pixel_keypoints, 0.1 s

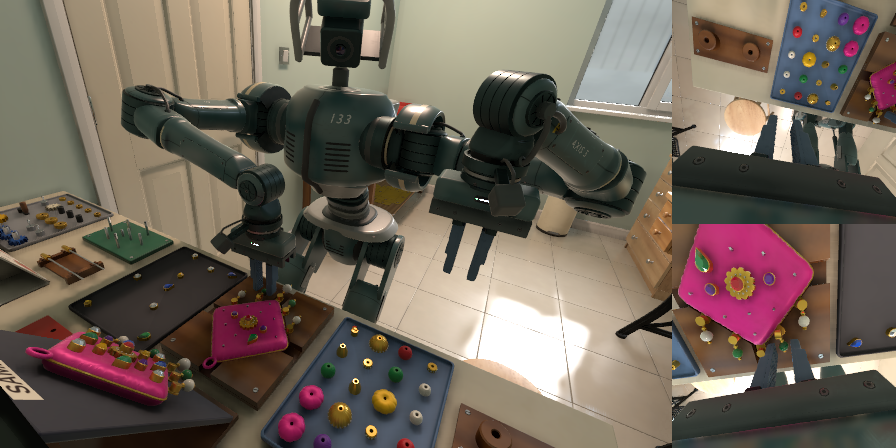R -139 120 633, -7 89 46, -91 -25 33, 20. L 169 57 438, -8 88 47, -89 -28 37, 20. Base. Camera 451, 7 -88 -46

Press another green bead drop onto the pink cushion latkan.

R424505488436591490419581491 L650437500 B500500500
